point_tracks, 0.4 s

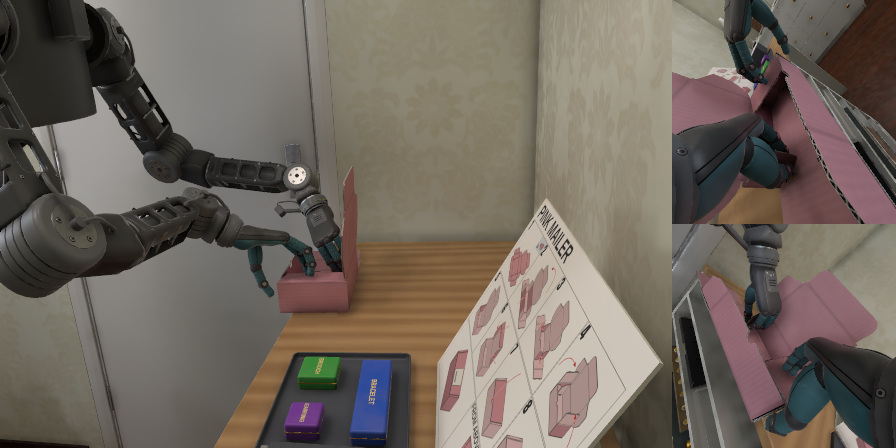R -95 110 1062, 41 90 13, 84 -43 32, 71, tips 14 7 124, 21 93 125, 4 93 125, -13 89 122. L 8 96 1237, 49 83 27, -6 -27 96, 0, tips 18 -43 122, 22 -55 123, 5 -53 124, -12 -53 120. Base. Camera 1283, -7 -96 -28
0: (259.8, 224.2, 1.047)
1: (265.7, 290.6, 1.048)
2: (306.4, 268.8, 1.077)
3: (0.014, 0.007, 0.124)
4: (0.021, 0.093, 0.125)
5: (0.004, 0.093, 0.125)
6: (-0.013, 0.089, 0.122)
10: (312.1, 221.5, 1.205)
11: (338.1, 263.9, 1.247)
12: (338.7, 267.0, 1.227)
13: (0.018, -0.043, 0.122)
14: (0.022, -0.055, 0.123)
15: (0.005, -0.053, 0.124)
16: (-0.012, -0.053, 0.120)
base: (0.000, 0.000, 0.000)

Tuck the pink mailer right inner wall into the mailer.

0: (258.2, 229.3, 1.028)
1: (270.9, 295.0, 1.030)
2: (301.4, 272.7, 1.077)
3: (0.016, 0.017, 0.124)
4: (0.021, 0.086, 0.126)
5: (0.004, 0.091, 0.125)
10: (311.8, 228.3, 1.211)
11: (337.3, 270.3, 1.254)
12: (338.0, 273.5, 1.234)
13: (0.018, -0.064, 0.112)
14: (0.020, -0.043, 0.119)
15: (0.005, -0.049, 0.122)
